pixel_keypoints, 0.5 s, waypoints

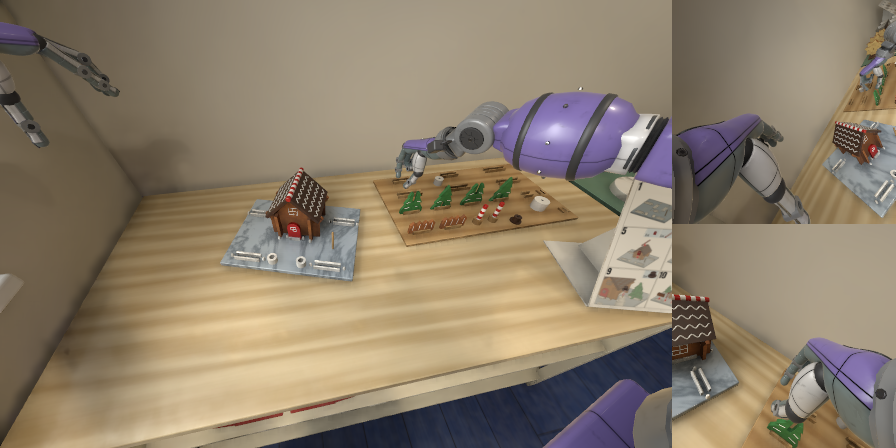R 172 -116 630, -19 65 73, -33 -74 58, 14, tips 15 27 124, 15 67 125, 6 44 74, -10 40 66. L -376 -162 354, 11 51 85, -40 81 -43, 96, tips 15 12 123, 21 -106 124, 4 -106 125, -13 -107 122. Base. Camera 512, 0 -70 -71

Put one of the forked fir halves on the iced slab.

R605374576582442539575429551t500500500i500500500m500500500r500500500 L132174501 B500500500
